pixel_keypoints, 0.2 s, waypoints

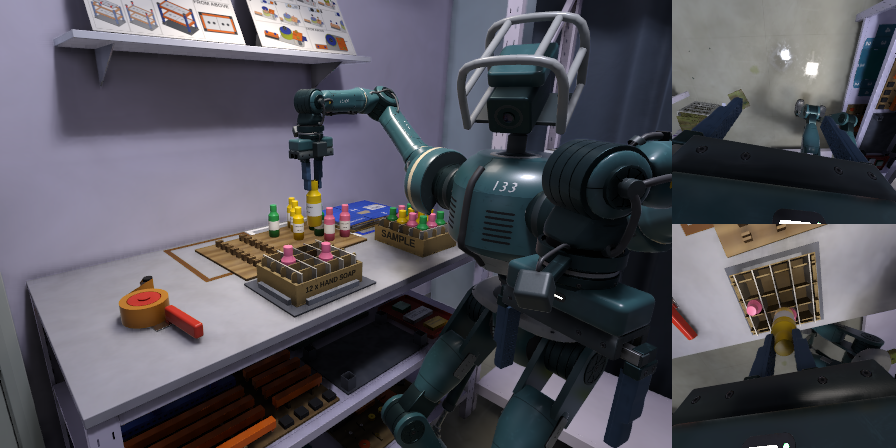R -61 -103 1082, 2 95 30, 75 -22 63, 24. L 215 161 406, 0 96 29, -46 -26 85, 110. Base. Camera 512, 0 -96 -29

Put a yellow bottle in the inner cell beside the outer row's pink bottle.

R473386471469459473480455469 L737576501 B500500500
